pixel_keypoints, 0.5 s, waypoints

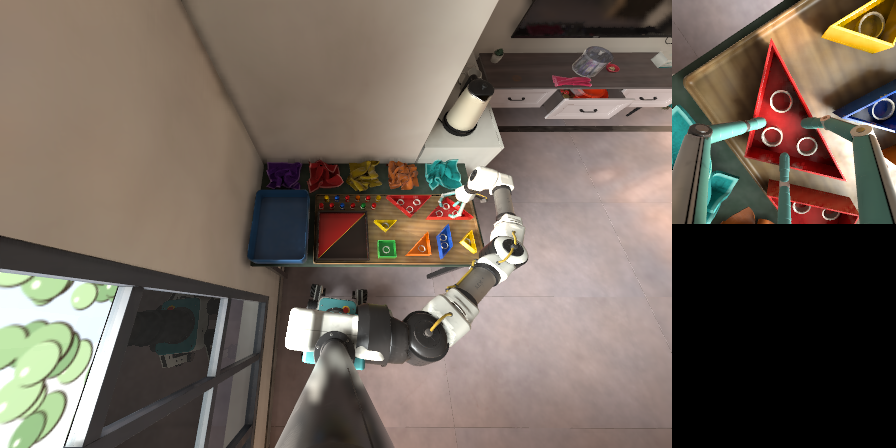R 583 -80 1174, 0 36 93, -86 47 -18, 59, tips 0 -37 199, 30 17 198, -31 19 199. Base. Camera 1831, -1 -36 -93

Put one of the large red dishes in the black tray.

R625457487621466490604481485t500488501i520512501m485506501 B500500500
